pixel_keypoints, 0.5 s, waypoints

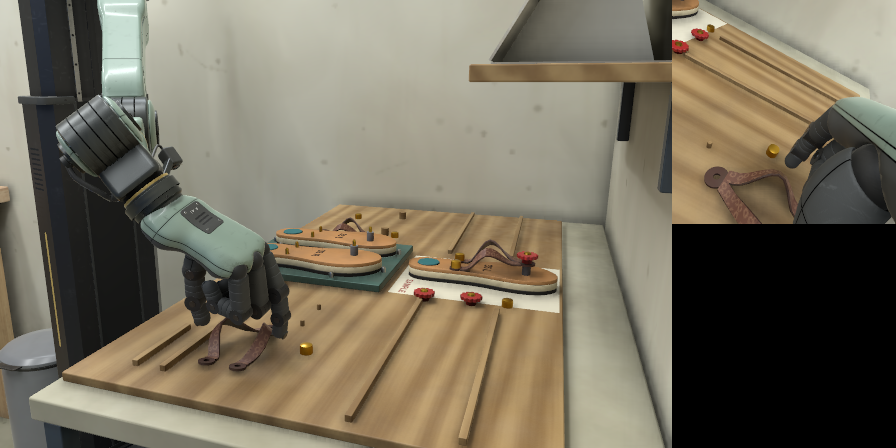R -116 114 714, 7 90 42, 94 8 -34, 58, tips 20 4 149, 20 109 150, 8 53 90, -13 48 79. Base. Camera 343, 0 -97 -25

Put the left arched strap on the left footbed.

R389519504378645501429657505t500506500i500496500m500500500r500500499 B500500500
